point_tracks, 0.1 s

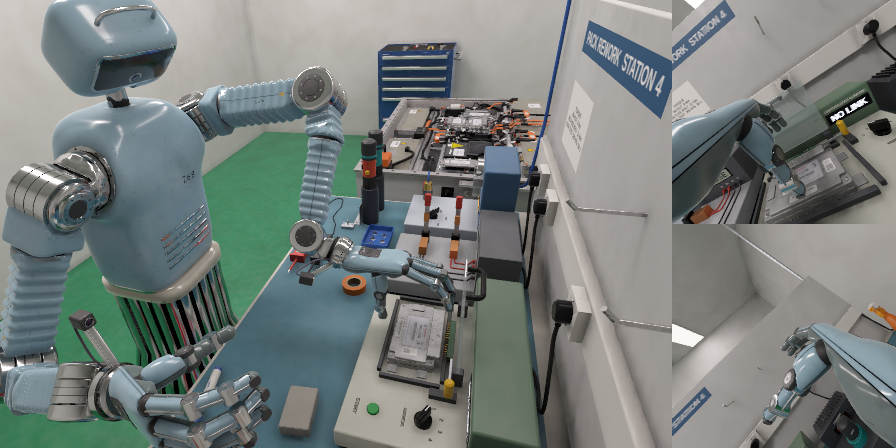R -108 145 433, 84 -43 33, 42 14 -90, 108, tips 16 23 126, 25 155 127, 7 155 127, -11 156 122, -28 156 103. L 148 159 773, 36 89 29, -88 22 42, 108, tips 17 -25 127, 24 -156 127, 6 -156 127, -12 -157 122, -28 -156 103. Camera 681, -7 -86 -51
0: (119.2, 424.8, 0.393)
1: (223.3, 335.3, 0.490)
2: (247.0, 389.4, 0.375)
3: (0.016, 0.023, 0.126)
4: (0.025, 0.155, 0.127)
5: (0.007, 0.155, 0.127)
6: (-0.011, 0.156, 0.122)
7: (-0.028, 0.156, 0.103)
10: (392.3, 252.0, 0.739)
11: (381.6, 310.8, 0.800)
12: (445.9, 301.6, 0.746)
13: (0.017, -0.025, 0.127)
14: (0.024, -0.156, 0.127)
15: (0.006, -0.156, 0.127)
16: (-0.012, -0.157, 0.122)
17: (-0.028, -0.156, 0.103)

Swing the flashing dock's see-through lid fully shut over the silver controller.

0: (119.4, 425.1, 0.393)
1: (223.4, 335.6, 0.490)
2: (247.2, 389.7, 0.375)
10: (384.8, 248.1, 0.724)
11: (384.4, 309.5, 0.783)
12: (447.1, 290.3, 0.729)
13: (0.016, -0.023, 0.127)
14: (0.025, -0.156, 0.127)
16: (-0.012, -0.157, 0.121)
